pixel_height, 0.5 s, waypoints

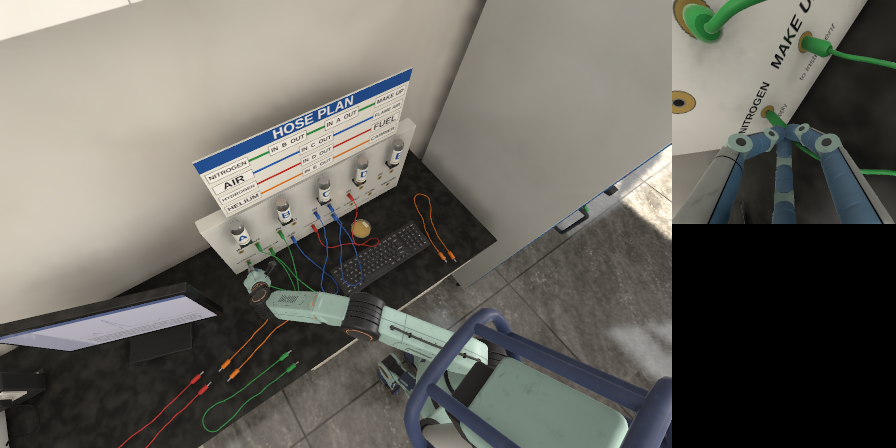R -311 1141 388, -39 65 65, 34 76 -55, 1, tips 0 -7 147, 8 5 148, -8 5 148. Base. Camera 1216, 1 89 46, 100 -1 0

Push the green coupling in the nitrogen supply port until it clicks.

R250267080500500500499t500514495i483490492m516490492 B500500500
